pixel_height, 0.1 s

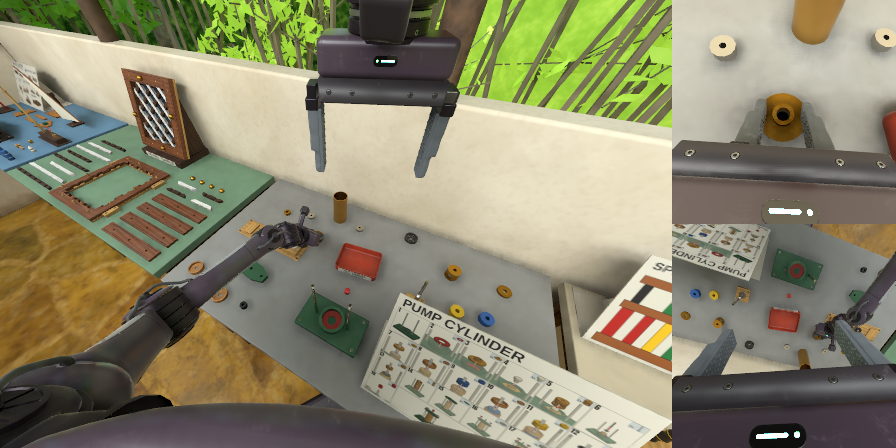R 42 151 239, 0 100 0, -99 0 10, 110. L -77 687 570, 34 71 62, 87 0 -49, 38. Base. Camera 710, 0 74 67, 100 0 0

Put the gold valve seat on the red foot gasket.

R369161559 L315233023500500500475 B500500500
